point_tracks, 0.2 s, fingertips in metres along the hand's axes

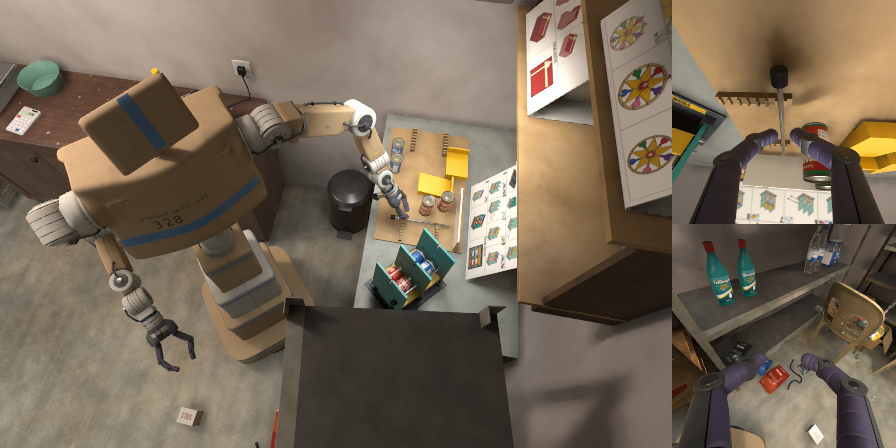R -476 429 1261, 53 83 17, -77 55 -32, 40, tips 0 -29 146, 0 28 147. L 278 -47 1590, 51 52 69, 18 -84 50, 13, tips 0 15 146, 0 -15 146. Base. Camera 2306, -1 -44 -90
0: (159.7, 330.2, 1.241)
1: (191.2, 354.2, 1.270)
2: (174.3, 366.8, 1.251)
3 thumb: (0.000, -0.029, 0.146)
4 index: (0.000, 0.028, 0.147)
10: (393.0, 193.9, 1.508)
11: (405.9, 207.7, 1.599)
12: (405.1, 214.7, 1.582)
13 thumb: (0.000, 0.015, 0.146)
14 index: (0.000, -0.015, 0.146)
base: (0.000, 0.000, 0.000)

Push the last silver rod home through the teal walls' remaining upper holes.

0: (159.7, 330.1, 1.241)
1: (191.2, 354.1, 1.270)
2: (174.2, 366.8, 1.251)
3 thumb: (0.000, -0.028, 0.146)
4 index: (0.000, 0.028, 0.146)
10: (393.6, 193.9, 1.509)
11: (406.6, 207.6, 1.600)
12: (405.8, 214.6, 1.583)
13 thumb: (0.000, 0.015, 0.145)
14 index: (0.000, -0.014, 0.147)
